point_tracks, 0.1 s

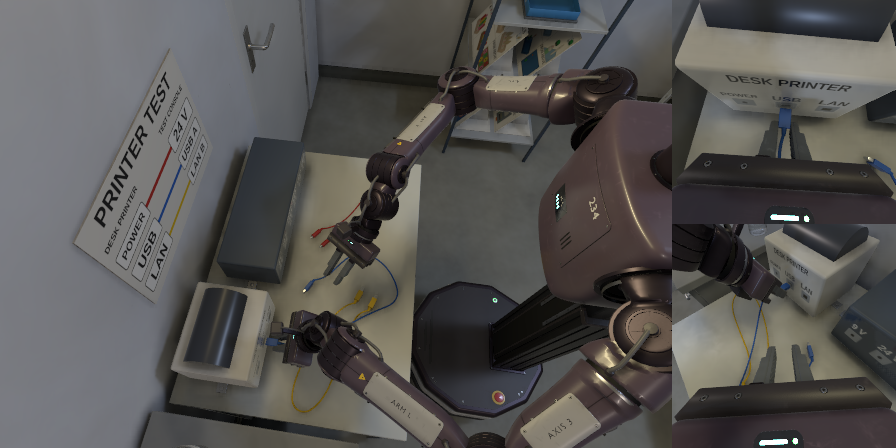R -6 122 958, -48 79 38, -73 -60 33, 22. L -132 280 949, -59 32 74, 13 -86 48, 16. Base. Camera 1027, 0 -47 -88
0: (358.1, 235.1, 0.912)
1: (339.0, 280.1, 0.951)
2: (326.2, 268.8, 0.965)
10: (306.1, 336.3, 0.860)
11: (280.2, 334.6, 0.958)
12: (277.2, 349.9, 0.941)
base: (0.000, 0.000, 0.000)

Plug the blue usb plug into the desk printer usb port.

0: (357.8, 235.1, 0.912)
1: (338.8, 280.1, 0.951)
2: (326.0, 268.8, 0.965)
10: (305.6, 337.0, 0.864)
11: (277.7, 337.9, 0.955)
12: (275.9, 346.5, 0.946)
